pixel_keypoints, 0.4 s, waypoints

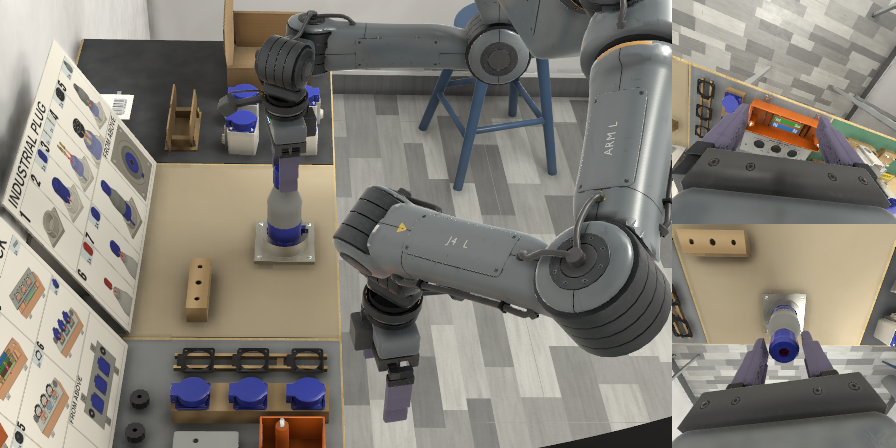R -82 -81 1768, -3 75 66, -22 -65 73, 48. L 61 194 1379, -3 75 66, 21 65 -73, 94. Base. Camera 1271, 3 -75 -66

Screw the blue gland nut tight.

R449331500460439502437406498 L554630500 B500500500
